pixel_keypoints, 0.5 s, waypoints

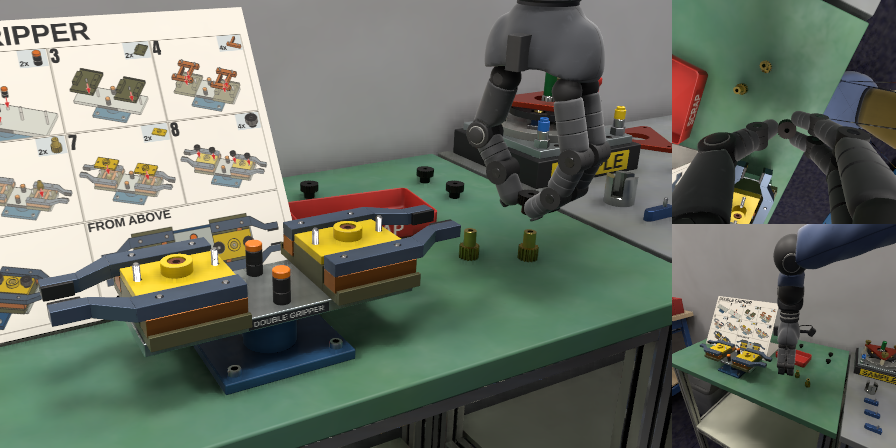R 187 -33 746, -1 93 38, 70 27 -66, 15, tips 0 -18 177, 15 19 178, -15 18 178. Camera 362, 0 -93 -38

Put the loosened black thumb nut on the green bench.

R707385547688549539704559551t500505499i500497499m500496499
